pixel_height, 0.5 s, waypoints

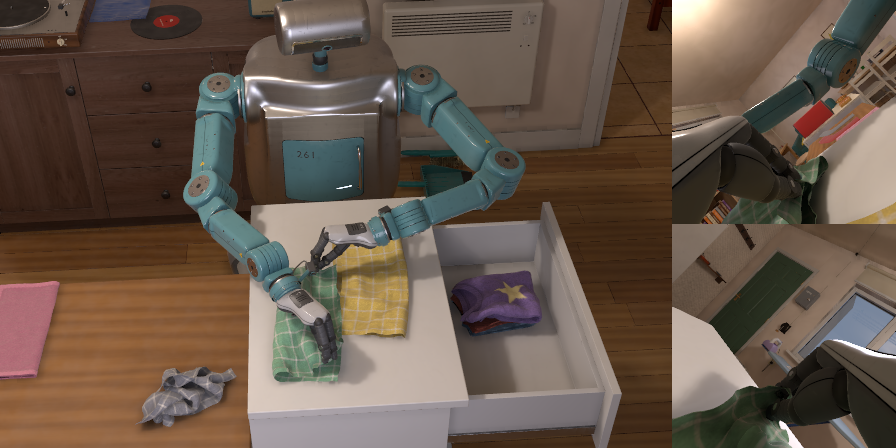R -39 1346 1198, 31 83 -47, 46 -56 -69, 0, tips 15 40 126, 23 50 126, 4 47 126. L -65 1344 1454, -59 79 -15, 77 61 20, 0, tips 14 -39 126, 21 -50 125, 3 -48 126. Base. Camera 1600, -1 65 76, 100 2 0

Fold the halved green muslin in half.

R329363247497503498500t501510496i498492497m500498499 L318268248501500494500t501488496i500505498m501503499 B500500500
